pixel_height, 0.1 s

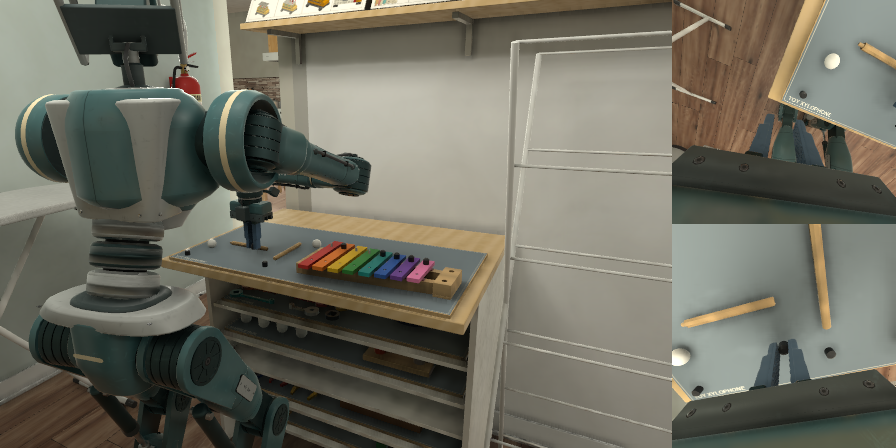R -237 411 1198, 0 100 0, 87 0 -49, 14. L -475 331 1219, 0 100 0, 95 0 -31, 28. Base. Camera 460, -1 29 96, 100 2 0

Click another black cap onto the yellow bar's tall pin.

R269238068500500500493 L166215129 B500500500
